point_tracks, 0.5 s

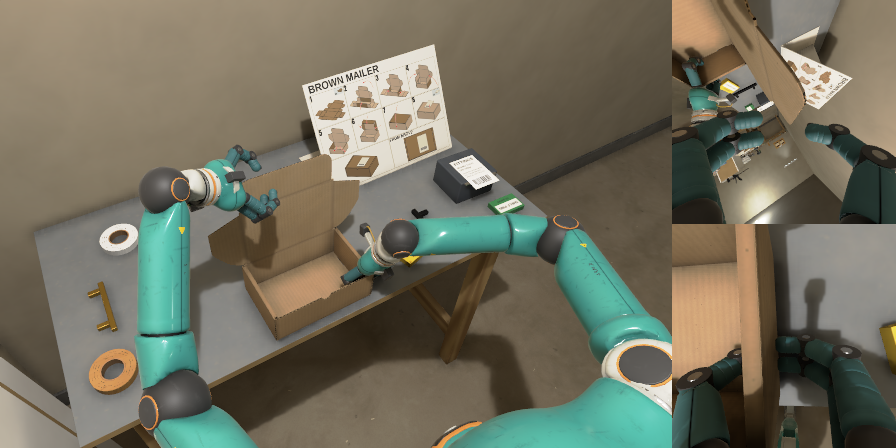R 60 119 1138, -26 39 88, 85 -33 40, 4, tips 0 -22 131, 12 -1 130, -12 -1 130. L -131 -79 912, 50 -14 86, -39 -92 8, 41, tips 0 30 130, 12 -29 131, -12 -28 130. Base. Camera 930, 1 -68 -74
0: (378.5, 257.3, 1.033)
1: (356.6, 276.4, 1.134)
2: (365.2, 272.5, 1.143)
3: (0.000, -0.022, 0.131)
4: (0.012, -0.001, 0.130)
5: (-0.012, -0.001, 0.130)
10: (219.2, 184.9, 0.809)
11: (258.2, 165.5, 0.915)
12: (270.7, 195.3, 0.910)
13: (0.000, 0.030, 0.130)
14: (0.012, -0.029, 0.131)
15: (-0.012, -0.028, 0.130)
base: (0.000, 0.000, 0.000)

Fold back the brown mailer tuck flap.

0: (381.5, 252.9, 1.042)
1: (360.1, 272.0, 1.143)
2: (367.2, 268.8, 1.152)
3: (0.000, -0.005, 0.121)
4: (0.012, -0.014, 0.120)
5: (-0.012, -0.014, 0.120)
10: (217.7, 163.1, 0.840)
11: (254.9, 146.9, 0.946)
12: (267.3, 175.4, 0.941)
14: (0.012, -0.028, 0.130)
15: (-0.012, -0.028, 0.131)
